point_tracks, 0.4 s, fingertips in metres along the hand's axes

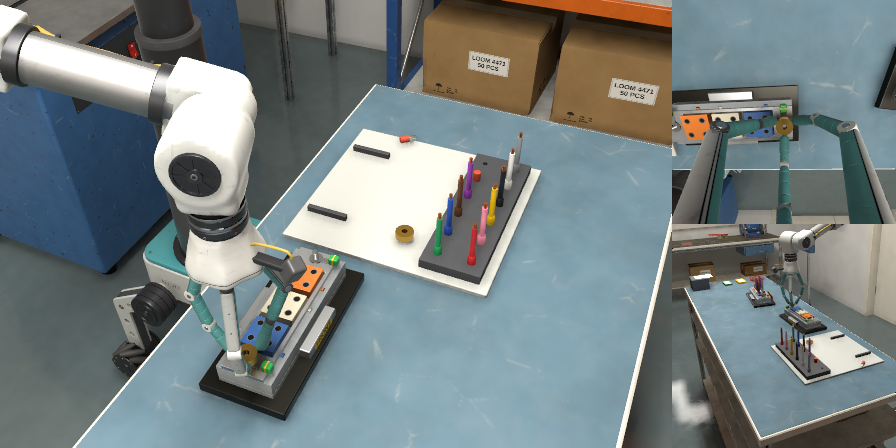R -106 149 855, 4 74 67, -84 40 -38, 27, tips 0 -19 200, 18 11 199, -17 11 199. Base. Camera 754, -5 -74 -67
0: (230.4, 279.1, 0.774)
1: (262.3, 339.9, 0.864)
2: (226.7, 358.5, 0.846)
3 thumb: (0.000, -0.019, 0.200)
4 index: (0.018, 0.011, 0.199)
5 middle: (-0.017, 0.011, 0.199)
base: (0.000, 0.000, 0.000)

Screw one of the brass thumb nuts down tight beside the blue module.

0: (230.2, 277.6, 0.773)
1: (244.6, 332.1, 0.871)
2: (244.3, 365.2, 0.835)
3 thumb: (0.000, -0.021, 0.199)
5 middle: (-0.018, 0.011, 0.199)
